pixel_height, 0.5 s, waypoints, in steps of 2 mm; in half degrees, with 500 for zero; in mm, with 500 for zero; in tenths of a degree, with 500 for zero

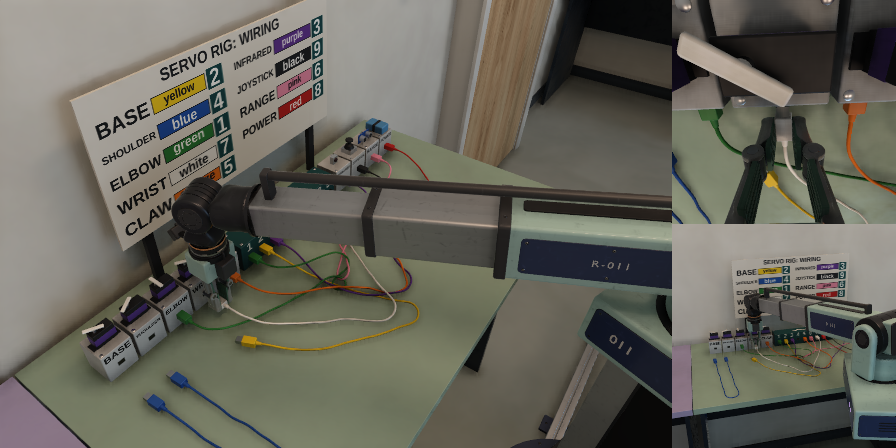R -216 769 674, 0 100 1, 59 -1 81, 15. Base. Camera 1608, 0 65 76, 100 -1 0

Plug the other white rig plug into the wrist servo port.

R213294420500500500485 B500500500
